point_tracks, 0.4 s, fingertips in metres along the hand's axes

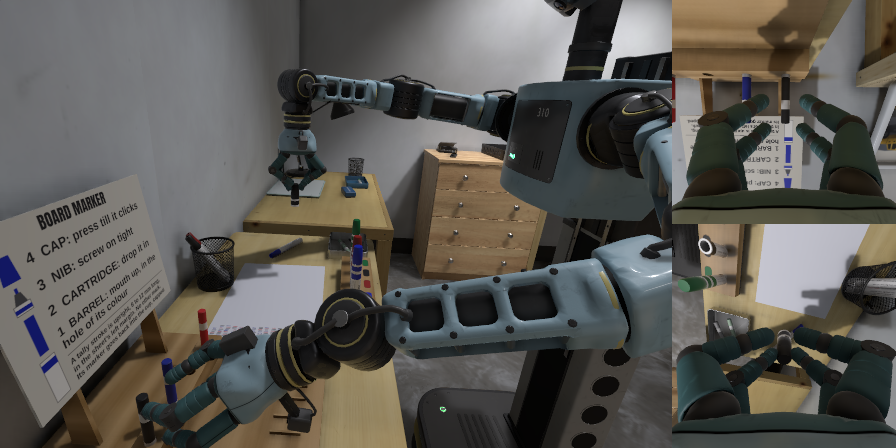R -92 -85 808, -5 94 34, -97 4 -26, 16, tips 19 -16 109, 19 16 109, -19 15 130, -19 -14 129. L -175 196 379, -89 42 19, -4 34 -94, 30, tips 19 23 131, 19 -23 131, -19 -23 131, -19 22 131. Base. Camera 415, 4 -94 -34
0: (296.1, 133.6, 0.767)
1: (303.1, 186.3, 0.812)
2: (287.7, 186.5, 0.803)
3 thumb: (0.019, -0.016, 0.109)
4 index: (0.019, 0.016, 0.109)
5 middle: (-0.019, 0.015, 0.130)
6 ring: (-0.019, -0.014, 0.129)
10: (268.7, 364.9, 0.356)
11: (163.6, 422.4, 0.355)
12: (185.6, 384.3, 0.403)
13 thumb: (0.019, 0.023, 0.131)
14 index: (0.019, -0.023, 0.131)
15 middle: (-0.019, -0.023, 0.131)
16 ring: (-0.019, 0.022, 0.131)
base: (0.000, 0.000, 0.000)

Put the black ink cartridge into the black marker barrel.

0: (295.9, 133.7, 0.767)
1: (302.9, 186.4, 0.813)
2: (287.5, 186.6, 0.803)
5 middle: (-0.019, 0.000, 0.123)
6 ring: (-0.019, 0.000, 0.123)
10: (248.3, 371.9, 0.360)
11: (144.6, 428.5, 0.360)
12: (168.4, 390.0, 0.407)
16 ring: (-0.019, 0.023, 0.131)
